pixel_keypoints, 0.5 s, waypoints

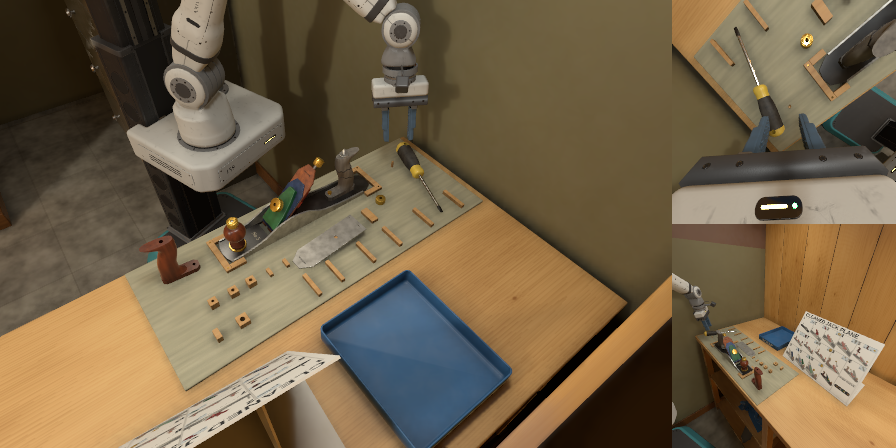R 137 -197 972, 6 79 61, -100 6 2, 42. Camera 1510, 1 -66 -75

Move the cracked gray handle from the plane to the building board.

R521289377531381387508362418
